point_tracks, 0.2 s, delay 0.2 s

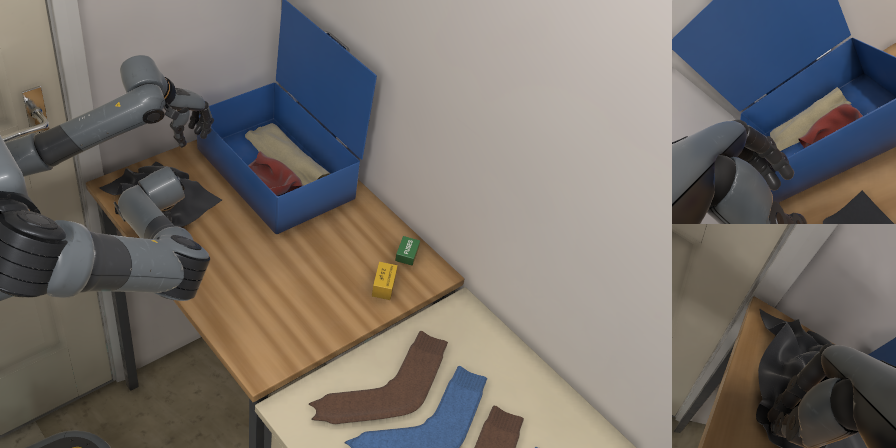R -398 -4 1992, -6 70 71, -29 -69 66, 0, tips 16 43 123, 24 50 125, 6 48 124, -13 48 121. L -314 -192 1976, -6 71 70, -69 48 -55, 35, tips 17 -21 124, 26 -72 124, 6 -72 125, -15 -72 121. Base. Camera 2242, 7 -71 -70
0: (148.7, 181.2, 1.907)
1: (154.3, 224.4, 1.986)
2: (152.8, 218.1, 1.999)
3: (0.016, 0.043, 0.123)
4: (0.024, 0.050, 0.125)
5: (0.006, 0.048, 0.124)
6: (-0.013, 0.048, 0.121)
10: (188.2, 89.8, 1.893)
11: (181.2, 140.1, 1.961)
12: (200.5, 129.5, 1.991)
13: (0.017, -0.021, 0.124)
14: (0.026, -0.072, 0.124)
15: (0.006, -0.072, 0.125)
16: (-0.015, -0.072, 0.121)
base: (0.000, 0.000, 0.000)

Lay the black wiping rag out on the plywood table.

0: (161.0, 189.7, 1.892)
1: (166.0, 233.5, 1.970)
2: (165.2, 227.0, 1.984)
3: (0.021, 0.071, 0.110)
4: (0.022, 0.032, 0.116)
5: (0.006, 0.039, 0.119)
10: (188.3, 89.9, 1.893)
11: (181.2, 140.2, 1.962)
12: (200.6, 129.5, 1.992)
13: (0.017, -0.020, 0.123)
14: (0.026, -0.073, 0.124)
15: (0.006, -0.073, 0.124)
16: (-0.014, -0.072, 0.121)
